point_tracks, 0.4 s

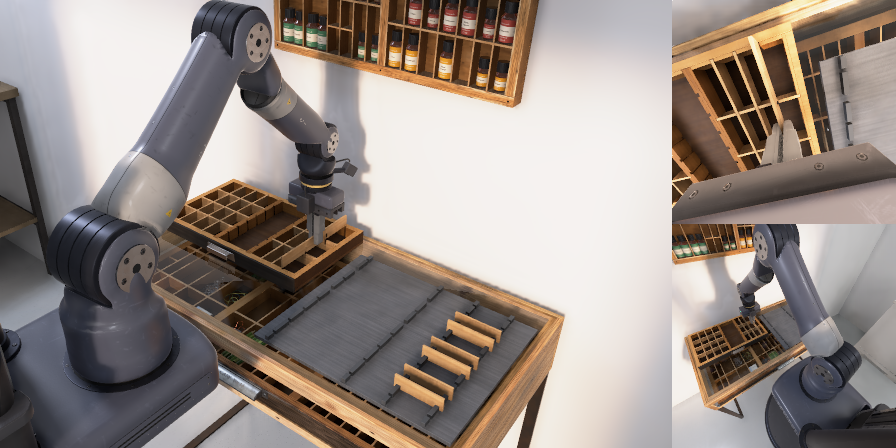R -43 27 1372, -2 86 51, 80 32 -51, 3. Base. Camera 780, 3 -86 -51
0: (315.3, 185.1, 1.311)
1: (310.5, 234.0, 1.378)
2: (319.0, 237.7, 1.366)
base: (0.000, 0.000, 0.000)

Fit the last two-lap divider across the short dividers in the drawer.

0: (315.1, 189.2, 1.316)
1: (310.9, 238.0, 1.381)
2: (318.3, 241.2, 1.371)
